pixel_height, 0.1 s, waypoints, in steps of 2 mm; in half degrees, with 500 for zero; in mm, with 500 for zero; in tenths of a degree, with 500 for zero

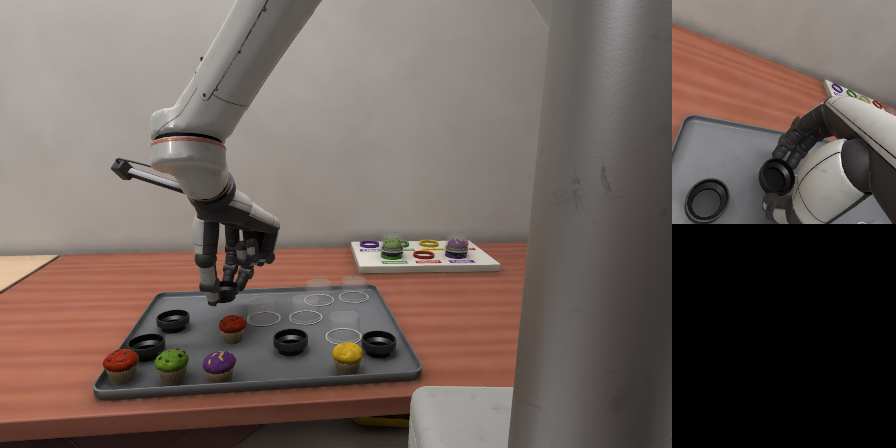R -185 272 727, -11 99 11, 30 -7 95, 44, tips 21 33 176, 34 99 178, 9 98 178, -14 57 87, -30 57 78. Base. Camera 1143, 0 22 97, 100 0 0

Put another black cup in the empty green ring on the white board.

R230270447500500500485t501506499i500496499m500499500r500501498l501500499 B500500500
